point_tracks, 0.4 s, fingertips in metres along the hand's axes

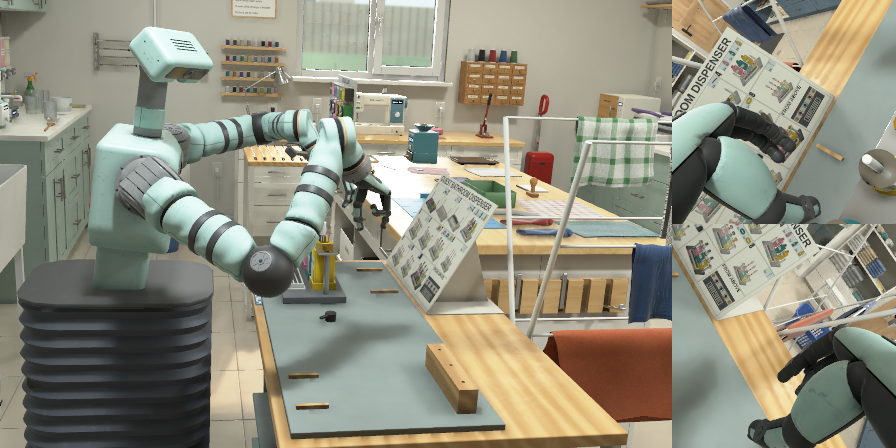R 72 0 1549, -5 97 24, 88 -7 48, 26, tips 12 13 104, 13 66 106, 6 36 62. L -5 -54 1885, -5 97 24, -98 -9 17, 41, tips 12 -12 104, 20 -66 105, 5 -67 105. Base. Camera 631, 5 -97 -24
0: (374.8, 163.7, 1.520)
1: (361.4, 224.1, 1.538)
2: (381.0, 222.4, 1.560)
3 thumb: (0.012, 0.013, 0.104)
4 index: (0.013, 0.066, 0.106)
5 middle: (0.006, 0.036, 0.062)
10: (335.3, 151.6, 1.855)
11: (320.6, 199.6, 1.890)
12: (345.4, 201.8, 1.879)
13 thumb: (0.012, -0.012, 0.104)
14 index: (0.020, -0.066, 0.105)
15 middle: (0.005, -0.067, 0.105)
base: (0.000, 0.000, 0.000)

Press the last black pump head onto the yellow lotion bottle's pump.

0: (377.4, 160.2, 1.512)
1: (364.0, 221.0, 1.529)
2: (383.8, 219.2, 1.552)
4 index: (0.013, 0.066, 0.105)
10: (334.5, 172.4, 1.778)
11: (319.3, 222.1, 1.812)
12: (345.1, 224.5, 1.801)
13 thumb: (0.013, -0.012, 0.104)
15 middle: (0.005, -0.066, 0.105)
